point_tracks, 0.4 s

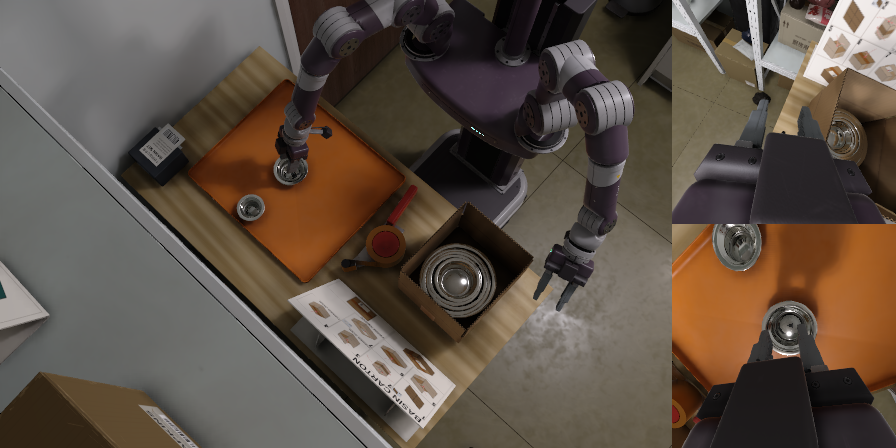R -132 -173 1873, -19 46 87, -40 -84 36, 38. L 489 173 1543, -33 84 44, -87 -45 19, 45. Base. Camera 2649, -7 -30 -95
0: (293.4, 136.6, 1.769)
1: (291.5, 169.6, 1.863)
2: (283.7, 152.7, 1.883)
10: (573.1, 255.5, 1.491)
11: (534.7, 291.5, 1.550)
12: (561.0, 304.6, 1.537)
base: (0.000, 0.000, 0.000)

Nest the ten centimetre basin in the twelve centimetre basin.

0: (293.8, 138.7, 1.781)
1: (290.8, 168.9, 1.878)
2: (285.2, 156.7, 1.893)
10: (573.3, 255.4, 1.491)
11: (534.9, 291.4, 1.550)
12: (561.2, 304.5, 1.537)
